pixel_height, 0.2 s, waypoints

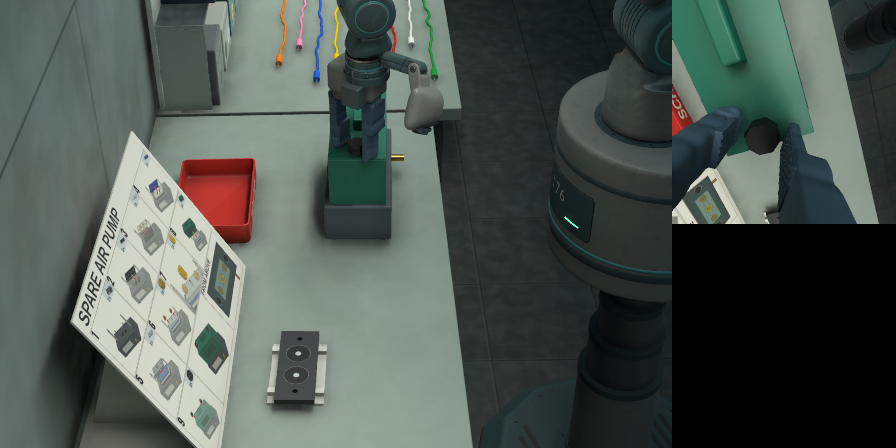R 26 969 1474, 0 100 1, 81 0 -59, 41. Camera 1146, -1 60 80, 100 2 0

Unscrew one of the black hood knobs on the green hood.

R361151177499561500500
